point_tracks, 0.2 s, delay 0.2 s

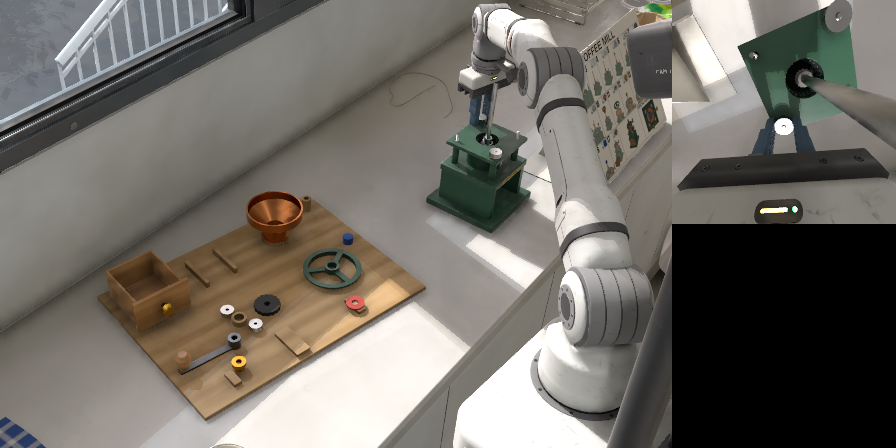R 313 -231 1949, -1 78 62, -82 35 -46, 25. Base. Camera 1233, 2 -77 -64
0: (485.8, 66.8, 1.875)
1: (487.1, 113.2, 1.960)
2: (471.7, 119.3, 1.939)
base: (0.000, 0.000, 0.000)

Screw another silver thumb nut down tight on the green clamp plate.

0: (486.4, 68.0, 1.874)
1: (484.6, 118.5, 1.945)
2: (475.5, 116.9, 1.950)
